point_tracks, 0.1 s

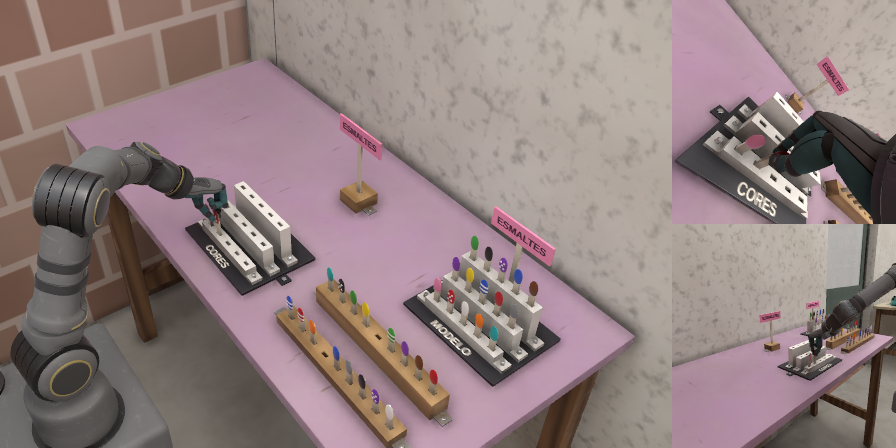R -244 -18 1493, 13 75 65, 86 -41 30, 0, tips 13 31 104, 15 44 106, 5 37 55. Base. Camera 1046, 0 -75 -66
0: (200.0, 166.7, 1.415)
1: (210.1, 216.0, 1.490)
2: (219.1, 212.0, 1.496)
3: (0.013, 0.031, 0.104)
4: (0.015, 0.044, 0.106)
5: (0.005, 0.037, 0.055)
base: (0.000, 0.000, 0.000)

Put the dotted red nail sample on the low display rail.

0: (200.4, 169.2, 1.418)
1: (210.5, 218.2, 1.493)
2: (219.4, 214.2, 1.499)
3: (0.015, 0.040, 0.102)
4: (0.016, 0.036, 0.103)
